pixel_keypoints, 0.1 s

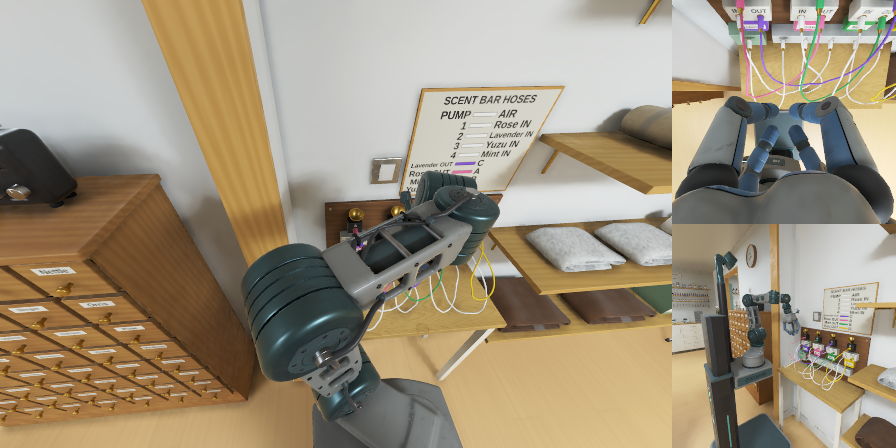R 160 90 576, -2 51 86, 77 56 -32, 26, tips 0 -23 157, 23 0 158, 0 23 158, -23 0 158. Base. Camera 811, 0 -75 -66

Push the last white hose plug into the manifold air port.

done
